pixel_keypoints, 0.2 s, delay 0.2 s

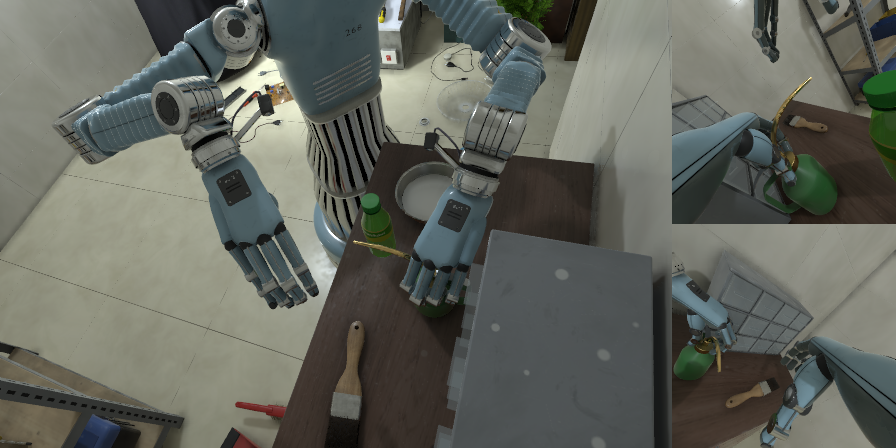R -68 45 589, 23 51 83, 42 72 -55, 108, tips 16 23 126, 25 155 127, 7 155 127, -11 156 122, -28 156 103. L 156 83 660, 23 51 83, 55 -77 32, 33, tips 16 -65 127, 25 -114 128, 7 -115 128, -11 -104 123, -28 -108 106. Camera 1540, -23 -51 -83

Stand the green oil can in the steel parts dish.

R421478500438497500469597500 L591469469599517470588545477t502487498i498512498m499509498r500500500l500500500
